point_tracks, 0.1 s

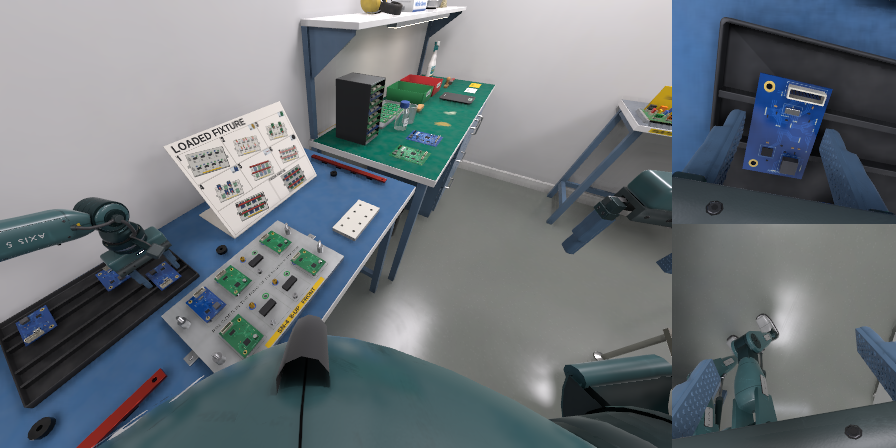R 420 44 330, 0 70 71, 96 21 -21, 110. L -457 128 585, 0 70 71, -56 59 -58, 61. Base. Camera 535, 0 -70 -72
0: (718.8, 185.8, 0.245)
1: (568.0, 242.7, 0.344)
2: (675.9, 263.3, 0.317)
10: (130.6, 242.7, 0.500)
11: (143.7, 283.6, 0.562)
12: (175.3, 261.5, 0.609)
base: (0.000, 0.000, 0.000)

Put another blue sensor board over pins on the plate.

0: (718.8, 185.7, 0.245)
1: (568.1, 242.6, 0.344)
2: (675.8, 263.3, 0.317)
10: (132.6, 244.7, 0.505)
11: (145.6, 284.9, 0.567)
12: (176.7, 262.8, 0.614)
